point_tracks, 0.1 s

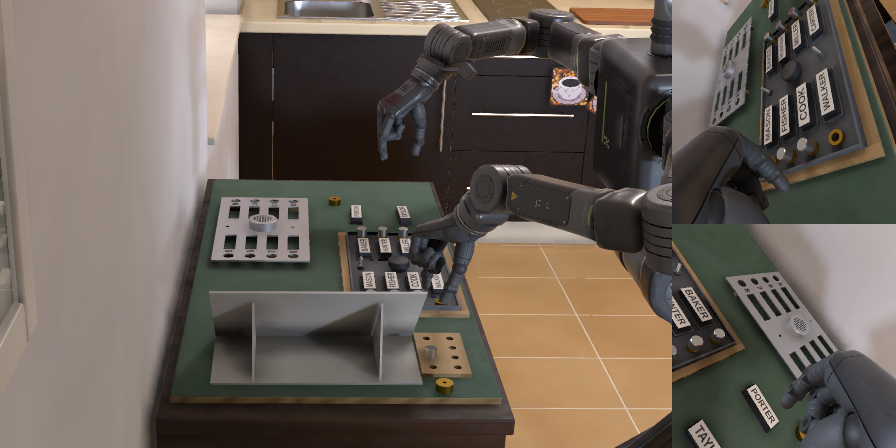R 123 -141 2161, -3 93 36, -89 14 -43, 35, tips 15 12 125, 15 81 126, 6 44 74, -10 40 66, -21 39 59. L 153 97 1721, -26 93 26, 42 35 -84, 24, tips 15 -19 124, 15 -73 126, 7 -43 74, -10 -40 66, -22 -39 59. Base. Camera 804, 3 -93 -37
0: (402.1, 89.3, 2.118)
1: (411.0, 148.3, 2.173)
2: (386.4, 151.4, 2.150)
3: (0.015, 0.012, 0.125)
4: (0.015, 0.081, 0.126)
5: (0.006, 0.044, 0.074)
6: (-0.010, 0.040, 0.066)
7: (-0.021, 0.039, 0.059)
10: (457.2, 213.5, 1.690)
11: (442.0, 292.2, 1.702)
12: (427.7, 280.8, 1.739)
13: (0.015, -0.019, 0.124)
14: (0.015, -0.073, 0.126)
15: (0.007, -0.043, 0.074)
16: (-0.010, -0.040, 0.066)
17: (-0.022, -0.039, 0.059)
base: (0.000, 0.000, 0.000)

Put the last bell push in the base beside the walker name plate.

0: (402.0, 89.6, 2.118)
1: (410.9, 148.6, 2.174)
2: (386.4, 151.7, 2.150)
10: (469.8, 226.1, 1.657)
11: (438.9, 301.9, 1.669)
12: (431.4, 289.4, 1.710)
13: (0.015, -0.018, 0.124)
14: (0.016, -0.073, 0.126)
16: (-0.010, -0.040, 0.065)
